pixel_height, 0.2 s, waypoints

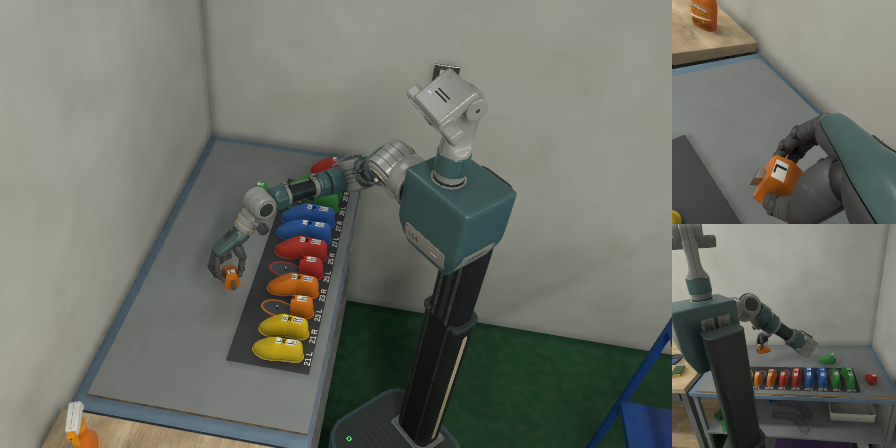R -205 1364 1236, 8 96 -27, -94 -1 -33, 33, tips 15 21 124, 24 68 125, 6 71 125, -10 42 56, -22 41 51. Base. Camera 1519, 5 68 73, 100 -7 0

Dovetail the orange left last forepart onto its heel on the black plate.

R238274156500481500486t504536487i498482494m500481493r500500500l500500500 B500500500
